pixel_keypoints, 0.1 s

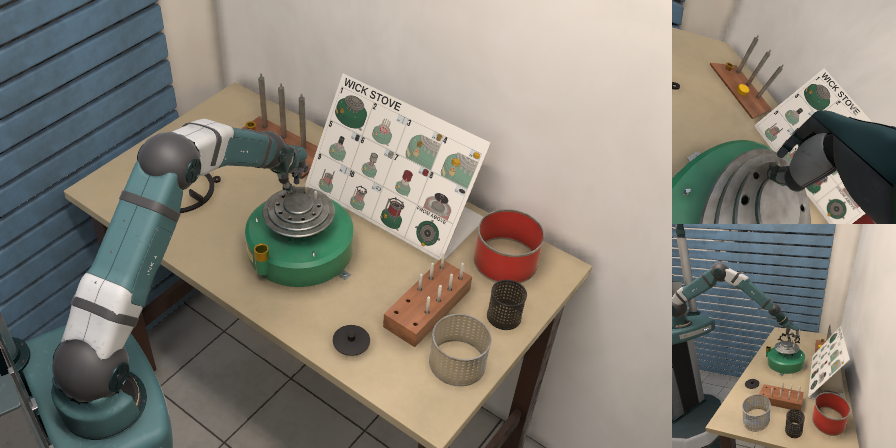R -97 -90 1896, 3 67 74, 43 -68 60, 8, tips 16 31 124, 15 63 125, 6 44 72. Base. Camera 1427, 0 -71 -70

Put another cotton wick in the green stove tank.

R453376497453442496460427498t500499500i500499500m500500502
